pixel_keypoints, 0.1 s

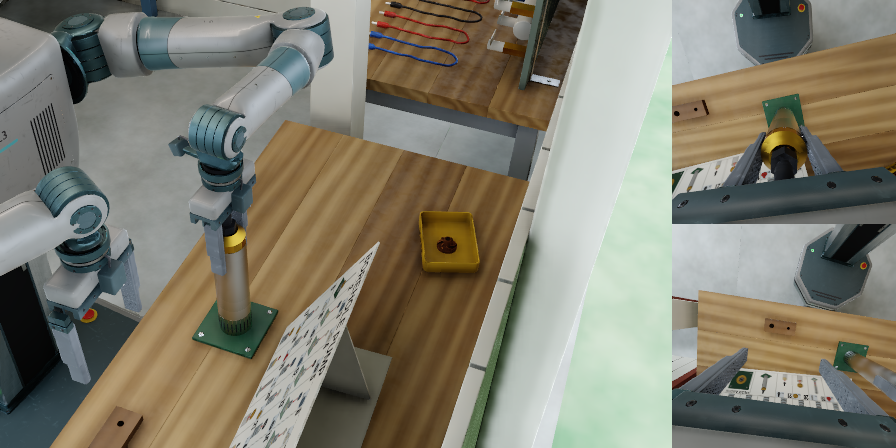R -326 161 1200, -2 72 69, 35 -64 68, 128. L -181 51 1432, -2 73 69, 42 -62 66, 60. Base. Camera 1221, 2 -72 -69

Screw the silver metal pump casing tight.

R257582500242728499300611501 L389464499412532490375553509 B500500500
